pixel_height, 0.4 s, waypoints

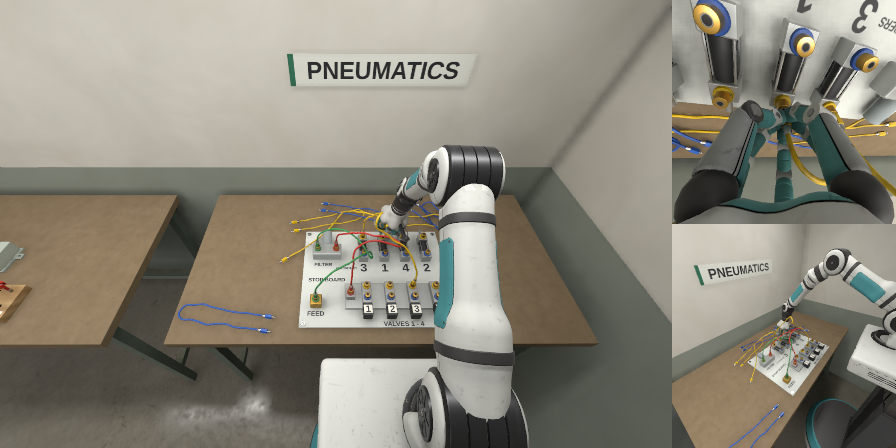R 190 845 667, -17 98 14, -75 -22 62, 8, tips 0 -7 142, 9 -2 144, 9 11 145, -9 13 144, -9 -2 145. Base. Camera 933, 0 77 64, 100 0 0

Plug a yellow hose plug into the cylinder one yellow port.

R384231082500500500514t500523480i461509458m468470456r526471466l542511455 B500500500
